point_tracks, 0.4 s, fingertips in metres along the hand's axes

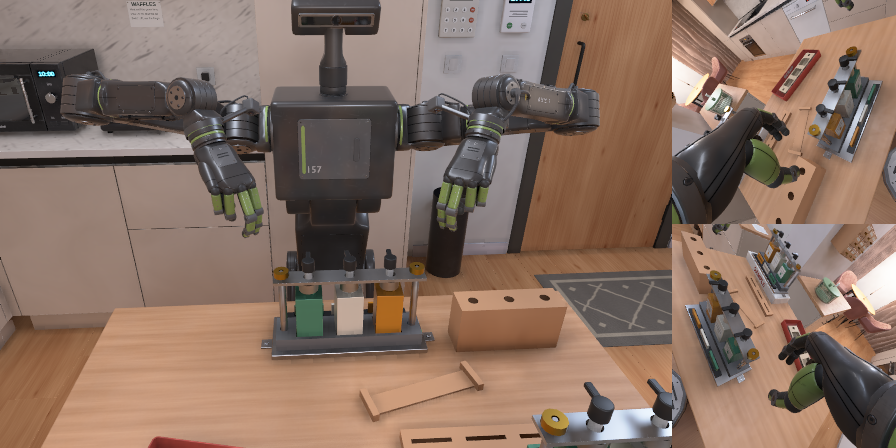R -166 -4 851, 0 88 48, 62 38 -68, 50, tips 15 15 124, 24 79 126, 6 79 125, -10 40 66, -21 39 60. L 213 -16 876, 0 88 47, 51 -40 76, 50, tips 15 -14 125, 24 -79 125, 6 -80 126, -10 -40 66, -21 -39 59. Base. Camera 664, 0 -88 -47
0: (233.2, 155.6, 0.793)
1: (230.5, 213.1, 0.875)
2: (250.0, 228.1, 0.827)
3 thumb: (0.015, 0.015, 0.124)
4 index: (0.024, 0.079, 0.126)
5 middle: (0.006, 0.079, 0.125)
6 ring: (-0.010, 0.040, 0.066)
7 little: (-0.021, 0.039, 0.060)
10: (462.1, 150.3, 0.819)
11: (460.1, 206.6, 0.902)
12: (447.1, 221.9, 0.849)
13 thumb: (0.015, -0.014, 0.125)
14 index: (0.024, -0.079, 0.125)
15 middle: (0.006, -0.080, 0.126)
16 ring: (-0.010, -0.040, 0.066)
17 little: (-0.021, -0.039, 0.059)
base: (0.000, 0.000, 0.000)

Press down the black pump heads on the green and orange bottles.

done
